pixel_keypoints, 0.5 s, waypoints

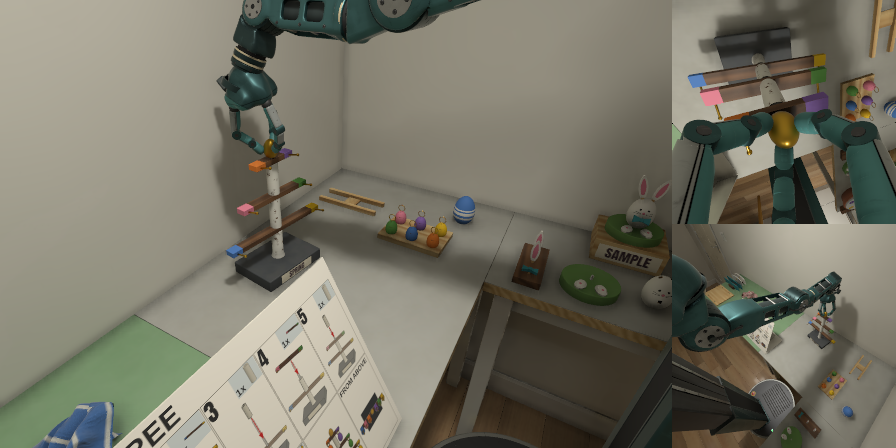R -136 -162 847, 22 78 59, 94 -33 9, 23, tips 0 -20 151, 17 10 152, -16 10 151. Base. Camera 617, 1 -85 -53

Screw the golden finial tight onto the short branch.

R416291524427380511439379493t500514494i482489489m517489490 B500500500
